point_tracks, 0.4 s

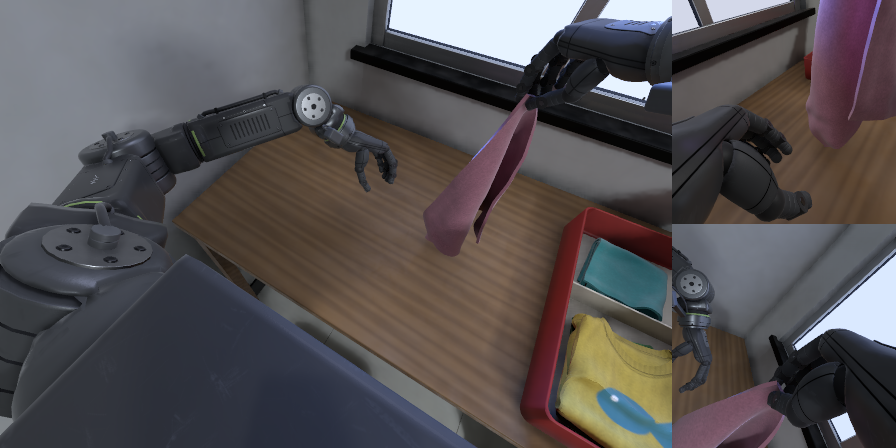R 233 -148 351, -12 28 95, -38 -90 21, 0, tips 14 36 103, 19 48 106, 3 48 105, -11 41 102, -24 43 92. L 87 -85 602, 24 85 46, -91 36 -20, 38, tips 13 -14 104, 18 -64 105, 3 -65 105, -11 -66 102, -23 -67 92. Base. Head 32 57. Camera 612, 0 -54 -84
0: (645.0, -3.8, 0.237)
1: (536.0, 104.9, 0.349)
2: (527.2, 91.2, 0.353)
3: (0.014, 0.036, 0.103)
4: (0.019, 0.048, 0.106)
5: (0.003, 0.048, 0.105)
6: (-0.011, 0.041, 0.102)
7: (-0.024, 0.043, 0.092)
10: (366.4, 121.6, 0.547)
11: (364.8, 186.0, 0.596)
12: (389.9, 176.6, 0.608)
13: (0.013, -0.014, 0.104)
14: (0.018, -0.064, 0.105)
15: (0.003, -0.065, 0.105)
16: (-0.011, -0.066, 0.102)
17: (-0.023, -0.067, 0.092)
base: (0.000, 0.000, 0.000)
head: (0.560, 0.996)

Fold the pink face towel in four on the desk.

0: (646.0, -5.3, 0.239)
1: (534.8, 103.9, 0.350)
2: (524.6, 90.9, 0.354)
3: (0.015, 0.053, 0.094)
4: (0.017, 0.035, 0.100)
5: (0.004, 0.041, 0.102)
10: (389.9, 124.2, 0.557)
11: (387.2, 189.6, 0.585)
12: (413.2, 182.4, 0.595)
13: (0.013, -0.016, 0.105)
14: (0.018, -0.063, 0.105)
16: (-0.011, -0.065, 0.102)
